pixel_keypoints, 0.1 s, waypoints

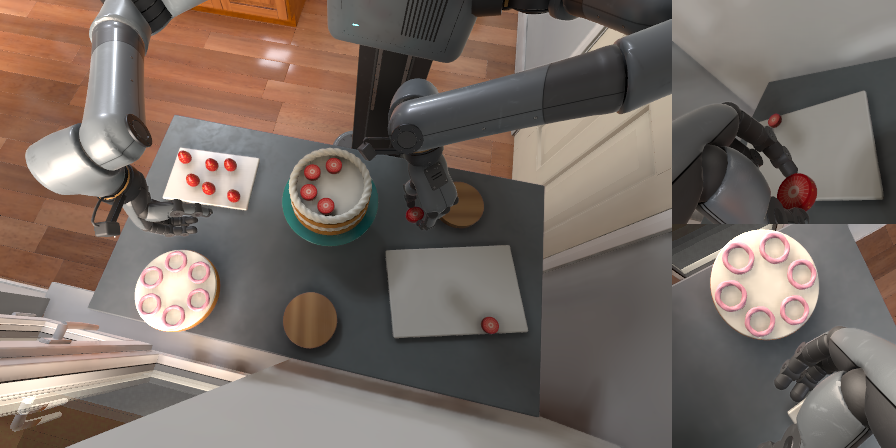R -259 -9 625, 73 10 67, -66 34 67, 49, tips 17 14 124, 27 80 124, 6 80 124, -16 80 121. L 164 -22 670, 1 33 94, -53 -80 28, 16, tips 17 -23 123, 25 -66 125, 6 -45 65, -13 -42 58. Base. Camera 1614, 0 -33 -95

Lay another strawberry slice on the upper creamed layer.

R285479500366482503353499497t500500500i500500500m500501501r500501500 L584429502567463499574475506t501494499i500505499m500500500r500500500 B500500501
